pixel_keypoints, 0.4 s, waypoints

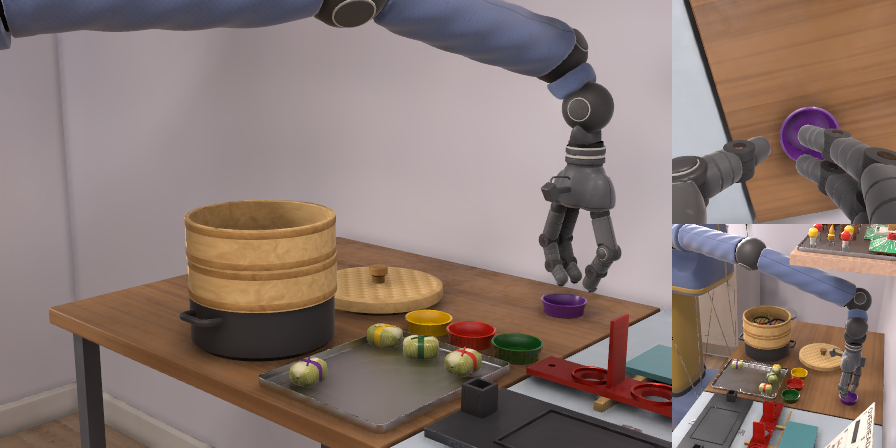R 385 80 1449, 1 98 22, -50 -19 85, 24, tips 0 -24 176, 15 22 178, -15 23 178. Base. Camera 471, -1 -98 -22

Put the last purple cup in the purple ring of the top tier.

R744480502751595502728584505i500500500m500500500 B500500500
